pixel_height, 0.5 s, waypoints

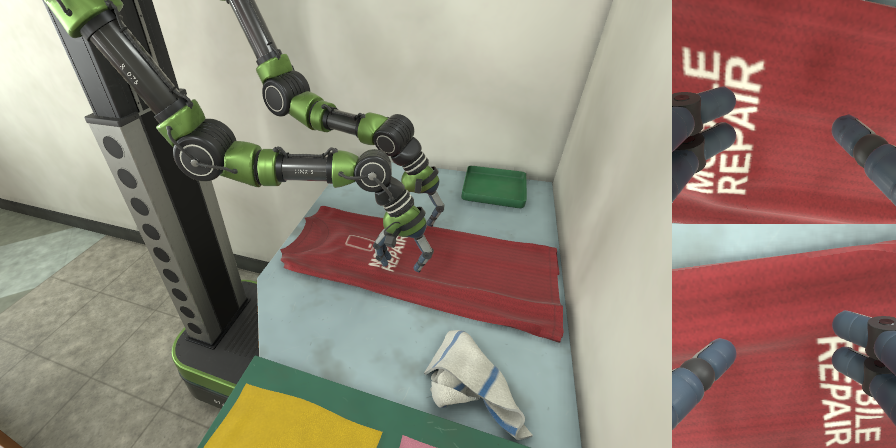R 115 594 636, -1 100 0, -90 -1 43, 56, tips 0 -37 146, 12 36 147, -12 36 147. L 174 594 797, -3 100 -5, 96 2 -29, 56, tips 0 37 146, 12 -36 147, -12 -36 147. Base. Camera 676, -4 60 80, 100 6 0

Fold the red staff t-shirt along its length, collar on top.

R399276021500495500501t500500500i500500500m500500500 L414235021504512496501t500500500i500500500m500500500 B500500500
